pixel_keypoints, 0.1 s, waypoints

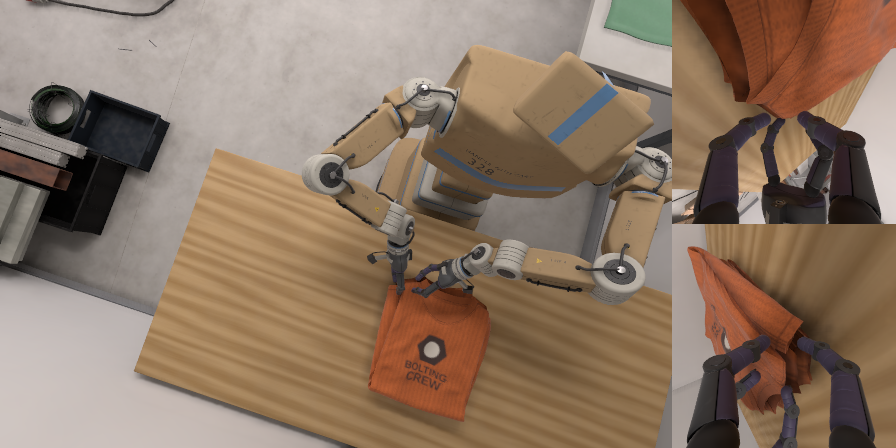R 186 184 1134, 9 78 62, -9 -61 78, 31, tips 0 -24 146, 0 24 146. L 245 178 1115, -58 37 72, -38 66 -65, 31, tips 0 24 146, 0 -23 147. Base. Camera 1216, 0 -10 -99

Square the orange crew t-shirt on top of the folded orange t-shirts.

R560548501561599503559583497t500500499i500500500 L608570511575598508579576513t500500499i500500500 B500500500
